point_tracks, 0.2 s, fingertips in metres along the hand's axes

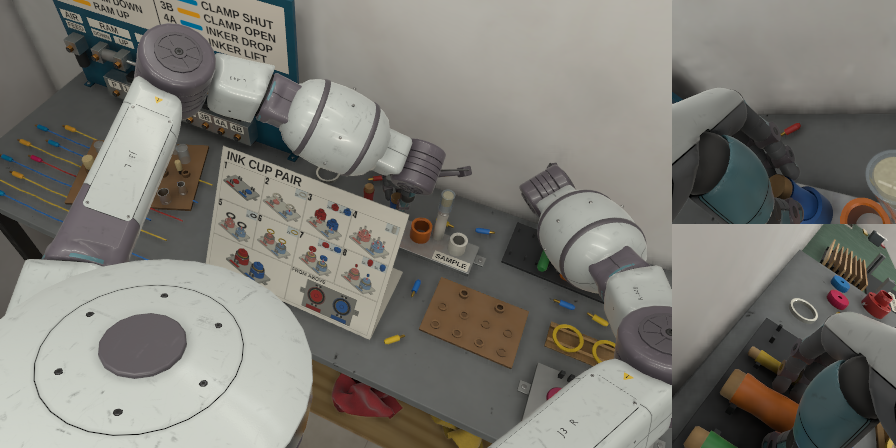R 529 87 1230, 2 57 82, 91 33 -25, 42, tips 21 27 153, 34 89 154, 9 89 154. L 138 -57 1239, -1 62 78, 25 76 -60, 19, tips 22 -35 153, 34 -74 154, 9 -76 154. Base. Camera 1059, 1 -61 -80
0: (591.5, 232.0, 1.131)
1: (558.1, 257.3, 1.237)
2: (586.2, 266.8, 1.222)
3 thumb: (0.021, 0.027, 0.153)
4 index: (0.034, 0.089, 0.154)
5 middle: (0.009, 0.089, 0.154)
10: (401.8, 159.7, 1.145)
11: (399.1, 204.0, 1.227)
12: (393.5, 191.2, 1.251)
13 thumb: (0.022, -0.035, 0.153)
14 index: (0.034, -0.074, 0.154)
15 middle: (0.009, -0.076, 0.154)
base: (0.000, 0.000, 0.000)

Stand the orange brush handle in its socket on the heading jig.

0: (591.5, 231.8, 1.131)
1: (560.2, 257.8, 1.236)
2: (584.1, 266.0, 1.223)
3 thumb: (0.021, 0.032, 0.153)
4 index: (0.034, 0.086, 0.154)
5 middle: (0.009, 0.085, 0.154)
10: (401.6, 160.2, 1.146)
11: (399.0, 204.7, 1.228)
12: (393.3, 191.5, 1.252)
13 thumb: (0.022, -0.034, 0.153)
14 index: (0.034, -0.075, 0.154)
15 middle: (0.009, -0.077, 0.154)
